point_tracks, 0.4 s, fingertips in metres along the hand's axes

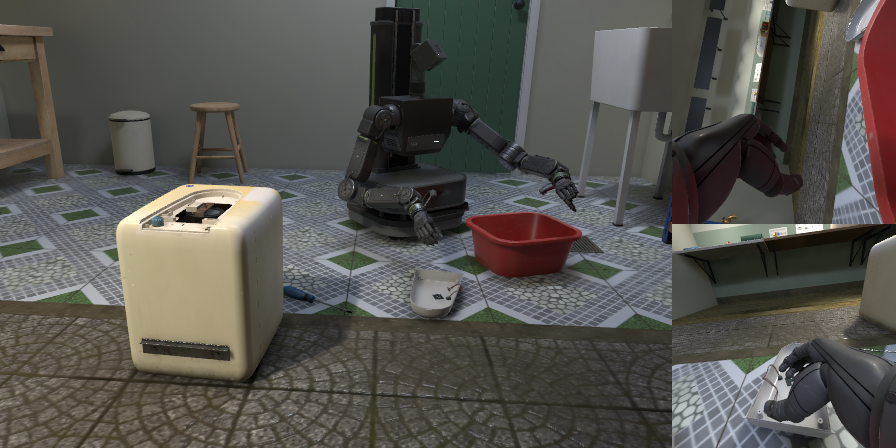R 354 47 1834, 65 74 -14, -41 20 -89, 40, tips 13 13 104, 17 66 105, 3 65 105, -10 66 102, -23 68 92. L 809 -56 1829, 34 85 -40, 56 16 81, 21, tips 12 -16 104, 13 -63 106, 5 -36 62, -8 -34 56, -18 -33 50. Base. Camera 779, 0 -95 -31
0: (414.6, 210.9, 1.850)
1: (440.2, 234.9, 1.861)
2: (435.9, 238.7, 1.807)
3 thumb: (0.013, 0.013, 0.104)
4 index: (0.017, 0.066, 0.105)
5 middle: (0.003, 0.065, 0.105)
6 ring: (-0.010, 0.066, 0.102)
7 little: (-0.023, 0.068, 0.092)
10: (553.3, 178.0, 1.877)
11: (572.3, 207.6, 1.846)
12: (569.9, 205.4, 1.812)
13 thumb: (0.012, -0.016, 0.104)
14 index: (0.013, -0.063, 0.106)
15 middle: (0.005, -0.036, 0.062)
16 ring: (-0.008, -0.034, 0.056)
17 little: (-0.018, -0.033, 0.050)
base: (0.000, 0.000, 0.000)

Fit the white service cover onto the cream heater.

0: (416.5, 224.2, 1.858)
1: (441.8, 248.3, 1.867)
2: (437.5, 252.5, 1.814)
5 middle: (0.003, 0.066, 0.105)
6 ring: (-0.011, 0.066, 0.102)
10: (553.3, 178.2, 1.877)
11: (572.3, 207.9, 1.846)
12: (569.9, 205.6, 1.812)
14 index: (0.012, -0.063, 0.106)
